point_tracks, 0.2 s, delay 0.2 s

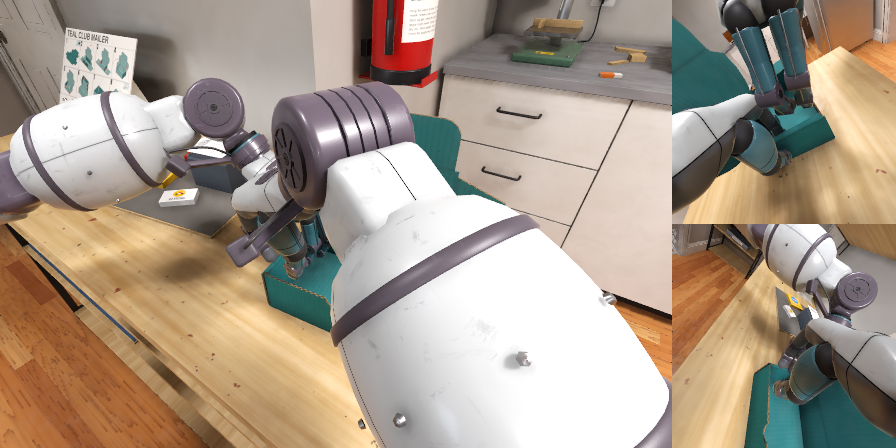R -72 45 477, 8 68 73, -68 -50 54, 24, tips 22 36 153, 30 80 155, 6 81 154. L -62 48 591, 7 79 61, -91 -20 37, 4, tips 21 -48 152, 30 -71 153, 6 -73 153. Base. Camera 441, -3 -79 -62
0: (261.1, 190.3, 0.390)
1: (292.2, 265.3, 0.465)
2: (272.7, 247.3, 0.489)
3: (0.022, 0.036, 0.153)
4: (0.030, 0.080, 0.155)
5: (0.006, 0.081, 0.154)
10: (287.4, 190.9, 0.518)
11: (292.2, 249.7, 0.595)
12: (304.4, 253.0, 0.587)
13: (0.021, -0.048, 0.152)
14: (0.030, -0.071, 0.153)
15: (0.006, -0.073, 0.153)
base: (0.000, 0.000, 0.000)

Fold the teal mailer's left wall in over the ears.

0: (249.3, 195.1, 0.384)
1: (277.1, 274.6, 0.455)
2: (271.4, 249.8, 0.485)
4: (0.030, 0.081, 0.155)
10: (287.8, 194.0, 0.522)
11: (293.3, 252.3, 0.599)
12: (303.6, 255.1, 0.591)
13: (0.023, -0.069, 0.143)
14: (0.030, -0.058, 0.149)
15: (0.006, -0.067, 0.151)
